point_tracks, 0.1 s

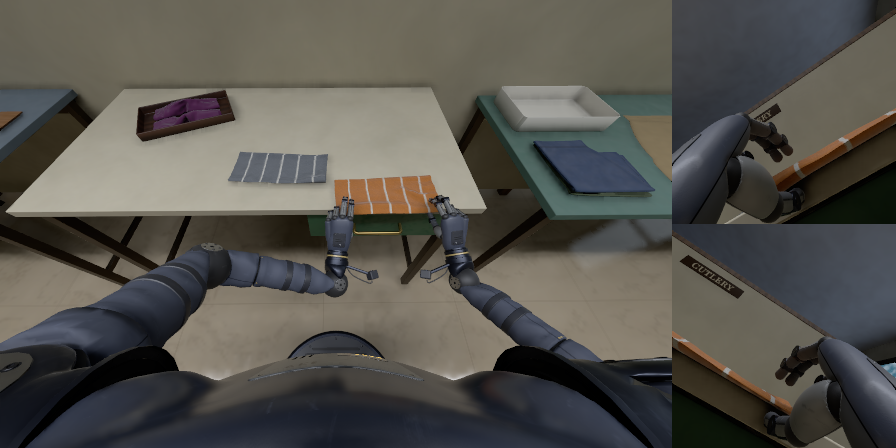R 295 -47 684, -16 -64 76, -4 -76 -65, 39, tips 15 21 124, 23 74 125, 6 75 125, -10 40 66, -21 39 59. L 35 -44 682, 11 -66 74, -3 74 67, 39, tips 15 -21 125, 24 -74 126, 6 -75 125, -10 -40 66, -22 -39 60. Base. Head 0 57. Camera 1403, 0 -54 -84
0: (453.7, 234.0, 0.593)
1: (429.4, 215.1, 0.703)
2: (433.9, 199.6, 0.665)
3: (0.015, 0.021, 0.124)
4: (0.023, 0.074, 0.125)
5: (0.006, 0.075, 0.125)
6: (-0.010, 0.040, 0.066)
7: (-0.021, 0.039, 0.059)
10: (343.3, 236.5, 0.593)
11: (346.0, 215.9, 0.701)
12: (347.1, 200.7, 0.662)
13: (0.015, -0.021, 0.125)
14: (0.024, -0.074, 0.126)
15: (0.006, -0.075, 0.125)
16: (-0.010, -0.040, 0.066)
17: (-0.022, -0.039, 0.060)
base: (0.000, 0.000, 0.000)
head: (0.000, 1.001)

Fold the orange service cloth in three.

0: (454.7, 232.9, 0.588)
1: (430.1, 214.0, 0.698)
2: (434.7, 198.4, 0.660)
3: (0.015, 0.021, 0.125)
5: (0.006, 0.073, 0.125)
6: (-0.010, 0.040, 0.067)
10: (343.4, 235.5, 0.589)
11: (346.1, 214.9, 0.697)
12: (347.2, 199.7, 0.658)
13: (0.014, -0.020, 0.124)
15: (0.006, -0.074, 0.125)
